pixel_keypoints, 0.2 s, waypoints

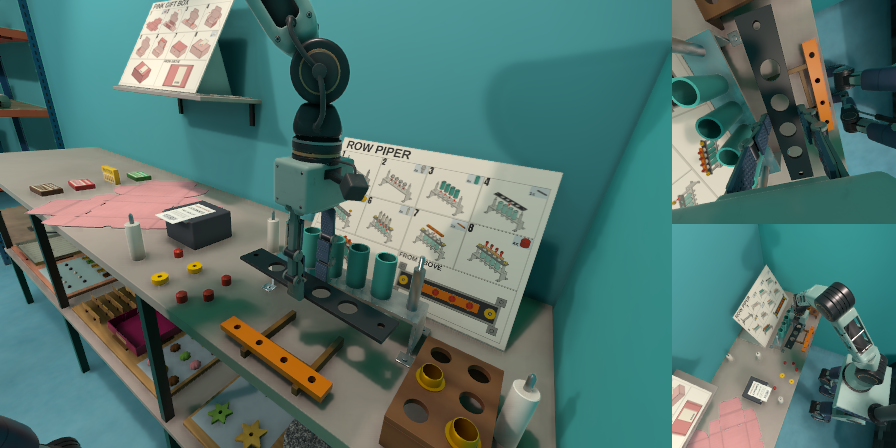R -40 81 460, -8 92 39, -62 26 -74, 47. Base. Camera 1165, 8 -92 -39

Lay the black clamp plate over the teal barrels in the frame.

R487413476493522472470540485 B500500501
